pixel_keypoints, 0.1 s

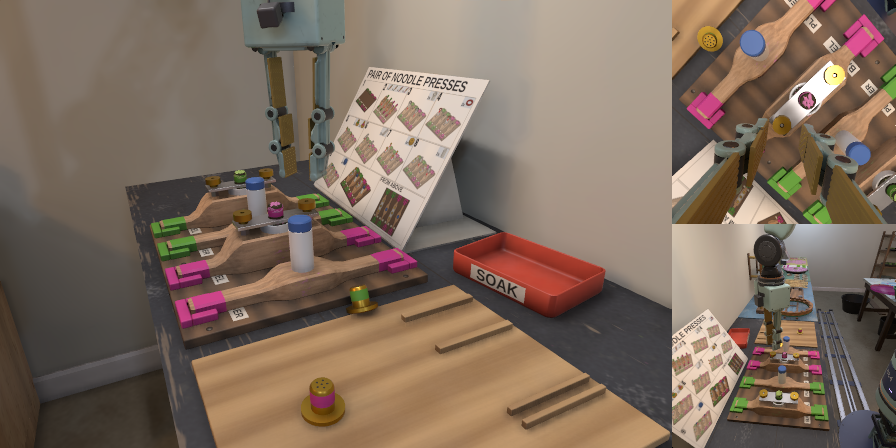R -51 -95 725, 3 93 37, -89 -14 43, 40. Camera 329, -3 -93 -37

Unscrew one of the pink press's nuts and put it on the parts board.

R463294505482419498453411511
